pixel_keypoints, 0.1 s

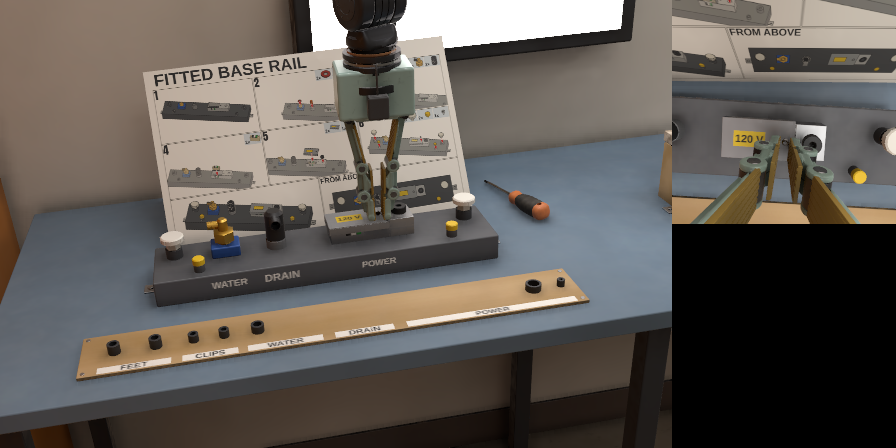R 70 -33 1350, 6 89 45, 99 -10 6, 13. Base. Camera 677, -6 -89 -45

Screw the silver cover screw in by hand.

R539368501536470499547468501 B500500500
